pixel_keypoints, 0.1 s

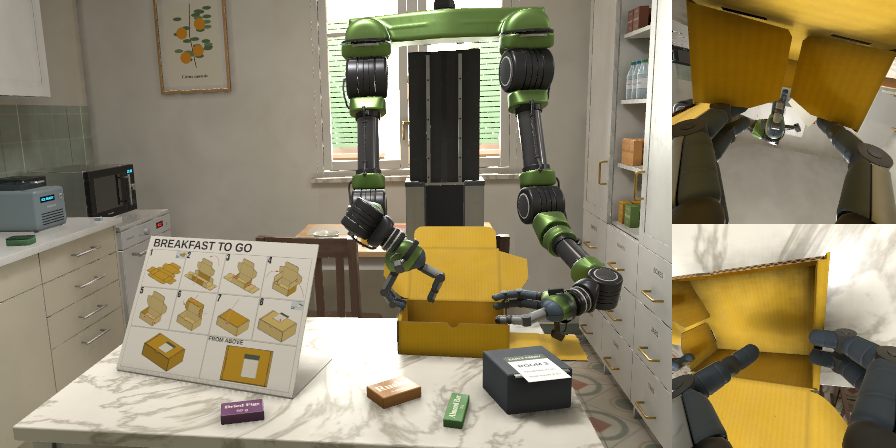R 186 185 1350, 27 95 13, -94 23 24, 49, tips 0 -33 130, 12 32 130, -12 33 131. L 365 190 1310, -96 12 24, -20 28 -94, 75, tips 0 46 146, 12 -46 146, -12 -46 147. Base. Camera 1381, -4 -98 -18

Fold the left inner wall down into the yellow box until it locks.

R567552502596621501564631502t500500500i500500500m500500500 L720621501665643499662614503t500501500i500501500m500500500 B500500500
